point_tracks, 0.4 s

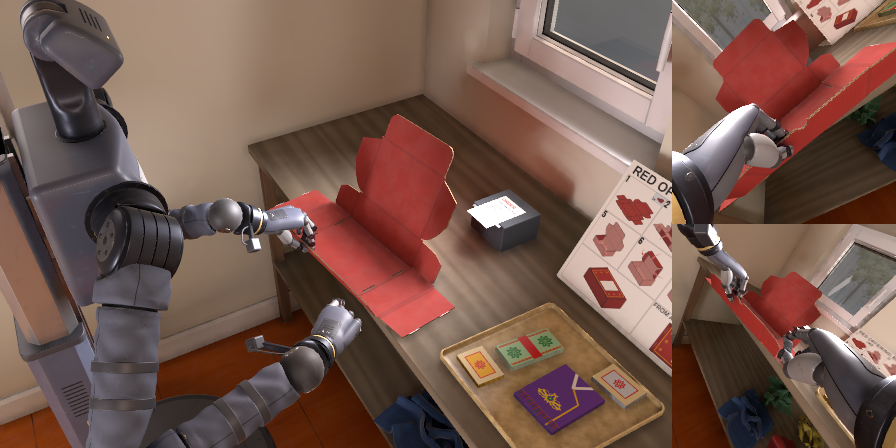R 2 214 1264, 18 40 90, 34 -88 32, 0, tips 33 78 95, 29 110 122, 5 40 64, -10 37 59, -22 37 55. L -68 51 1528, 39 61 69, -83 56 -3, 0, tips 16 -41 124, 21 -54 126, 4 -52 124, -12 -49 121, -27 -49 109. Base. Camera 1808, -5 -78 -63
0: (323.5, 317.6, 1.156)
1: (334.2, 339.3, 1.261)
2: (337.7, 329.6, 1.267)
3: (0.033, 0.078, 0.095)
4: (0.029, 0.110, 0.122)
5: (0.005, 0.040, 0.064)
6: (-0.010, 0.037, 0.059)
7: (-0.022, 0.037, 0.055)
10: (283.0, 213.0, 1.445)
11: (302.2, 247.5, 1.527)
12: (309.4, 242.6, 1.528)
13: (0.016, -0.041, 0.124)
14: (0.021, -0.054, 0.126)
15: (0.004, -0.052, 0.124)
16: (-0.012, -0.049, 0.121)
17: (-0.027, -0.049, 0.109)
base: (0.000, 0.000, 0.000)

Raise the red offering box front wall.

0: (323.5, 317.5, 1.156)
1: (334.2, 339.2, 1.261)
2: (337.7, 329.4, 1.267)
3: (0.032, 0.078, 0.095)
4: (0.028, 0.110, 0.122)
10: (286.2, 216.7, 1.434)
11: (305.5, 251.3, 1.517)
12: (312.7, 246.4, 1.517)
13: (0.018, -0.065, 0.113)
14: (0.020, -0.038, 0.119)
15: (0.005, -0.049, 0.123)
16: (-0.012, -0.049, 0.122)
